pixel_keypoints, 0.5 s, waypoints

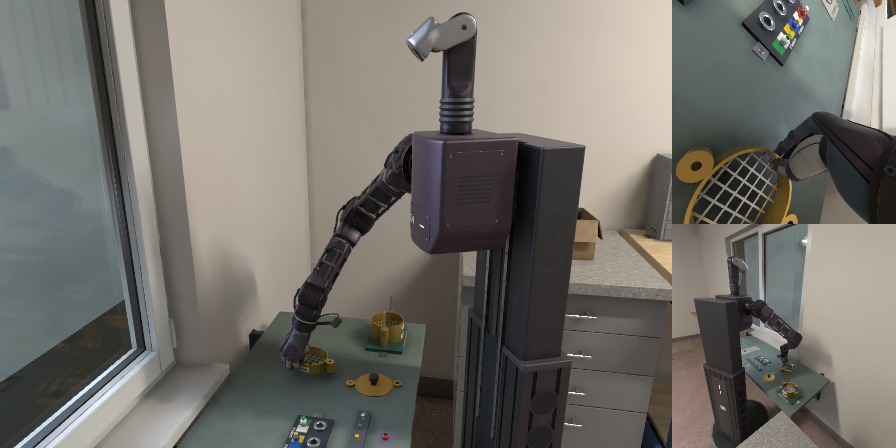R -101 380 1321, -2 75 66, -49 57 -66, 0, tips 13 32 104, 18 45 106, 4 42 105, -11 39 102, -23 40 92. Base. Camera 776, -2 -96 -28

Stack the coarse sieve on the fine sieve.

R458589466462631468458639468t500511496i499493497m500496498r500500500l500500500 B500500500
